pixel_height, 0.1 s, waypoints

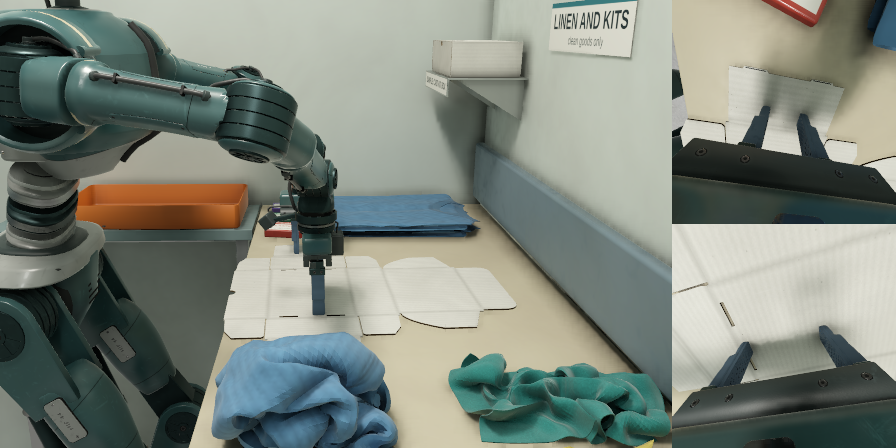R -30 440 1047, 2 100 0, -4 0 100, 94. L -57 440 1309, 2 100 0, 100 -2 3, 39. Base. Camera 455, 0 28 96, 100 0 0

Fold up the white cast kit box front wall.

R315300005500501502501 L306250007500501501501 B500500500
